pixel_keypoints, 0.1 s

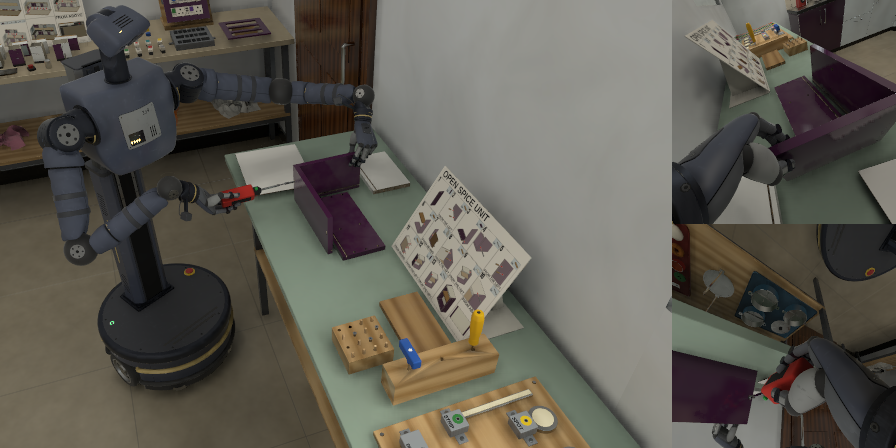R -317 -77 1936, 93 -22 28, -11 57 81, 27, tips 15 26 123, 22 62 124, 1 74 126, -13 72 121, -28 66 109. L 55 -210 2045, -33 81 48, -38 -58 72, 9, tips 15 -34 124, 24 -58 125, 6 -58 125, -10 -43 56, -22 -42 51. Base. Camera 2086, 1 -78 -63

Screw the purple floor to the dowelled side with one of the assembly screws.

R363473500400457503400466496t504544478i498483493m503474490r502490497l500499500 L528359500513404498516408502t507452470i494524487m498523486r500500501l500500500 B500500500
